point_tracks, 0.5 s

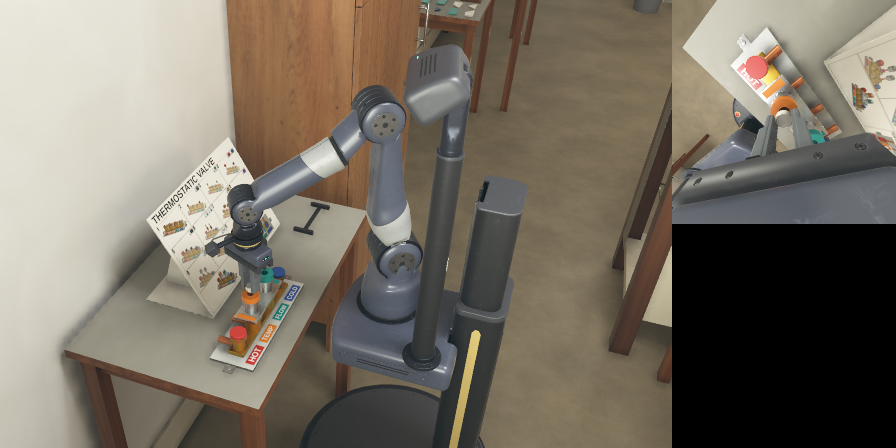R -197 138 1605, -2 80 59, -75 -41 52, 22. Base. Camera 1218, 3 -81 -59
0: (246.7, 242.0, 1.534)
1: (255.7, 287.2, 1.594)
2: (243.2, 278.9, 1.616)
base: (0.000, 0.000, 0.000)

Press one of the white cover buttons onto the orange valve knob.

0: (246.6, 245.7, 1.539)
1: (254.2, 289.7, 1.602)
2: (244.4, 283.2, 1.619)
